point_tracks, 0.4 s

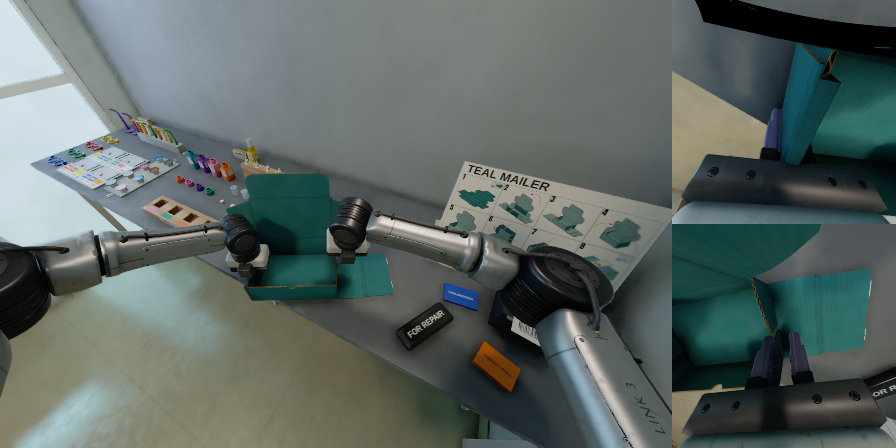R 23 80 595, -5 50 87, 100 1 5, 16. L -226 140 645, -1 68 73, 100 -1 2, 8. Head 0 47. Camera 1354, 0 -68 -73
0: (348.0, 232.5, 0.491)
1: (336.7, 253.4, 0.594)
2: (350.4, 253.4, 0.596)
10: (243.8, 246.8, 0.557)
11: (260.8, 272.1, 0.645)
12: (250.8, 272.3, 0.644)
head: (-0.001, 0.821)

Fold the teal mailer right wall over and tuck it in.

0: (402.5, 230.4, 0.513)
1: (374.7, 255.4, 0.601)
2: (387.2, 256.9, 0.608)
10: (244.8, 247.5, 0.559)
11: (260.4, 273.0, 0.647)
12: (251.8, 273.1, 0.646)
head: (0.002, 0.821)
